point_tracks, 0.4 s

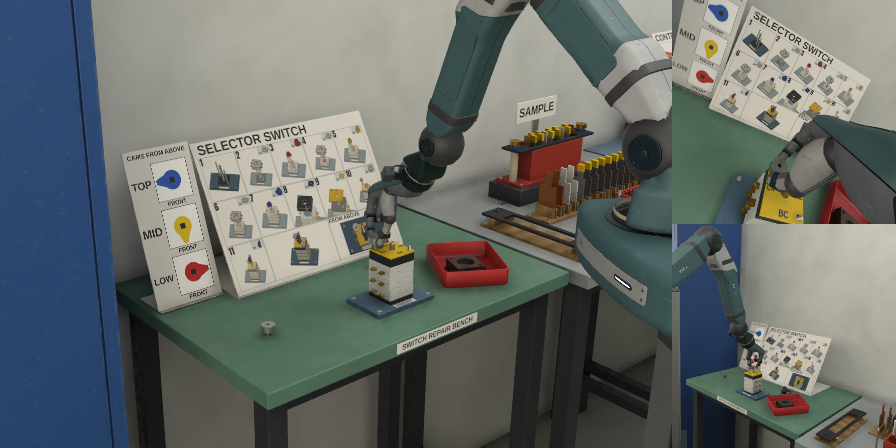R 72 23 1713, -20 94 26, -42 -33 85, 9, tips 15 29 124, 16 63 125, 6 45 63. Base. Camera 757, 0 -93 -36
0: (389.1, 172.5, 1.682)
1: (378.4, 238.7, 1.701)
2: (370.9, 233.2, 1.726)
3: (0.015, 0.029, 0.124)
4: (0.016, 0.063, 0.125)
5: (0.006, 0.045, 0.063)
base: (0.000, 0.000, 0.000)

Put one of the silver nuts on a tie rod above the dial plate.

0: (407.0, 178.0, 1.684)
1: (376.7, 237.5, 1.704)
2: (374.5, 233.5, 1.723)
3: (0.016, 0.038, 0.122)
4: (0.016, 0.056, 0.123)
5: (0.006, 0.045, 0.062)
